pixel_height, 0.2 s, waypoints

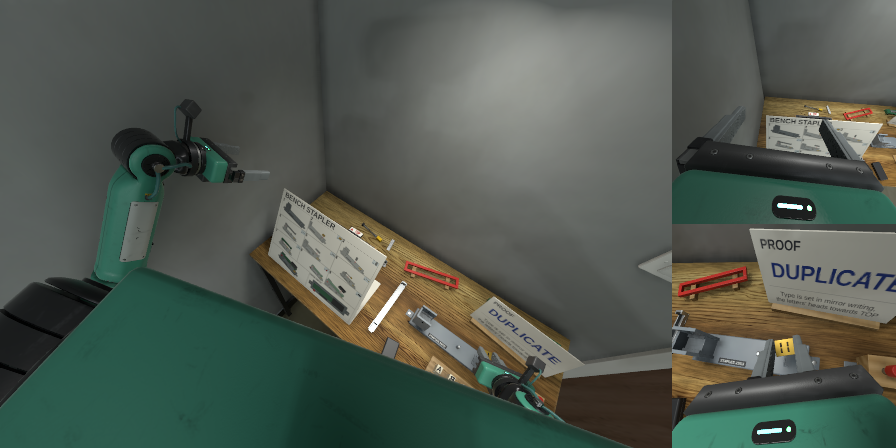R 432 754 104, 27 72 64, 91 2 -40, 27. L -213 362 463, 53 57 63, 73 9 -68, 110. Base. Camera 836, 0 80 60, 100 0 0

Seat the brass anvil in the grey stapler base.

R487356074491515504473 L248161474500500500500 B500500500
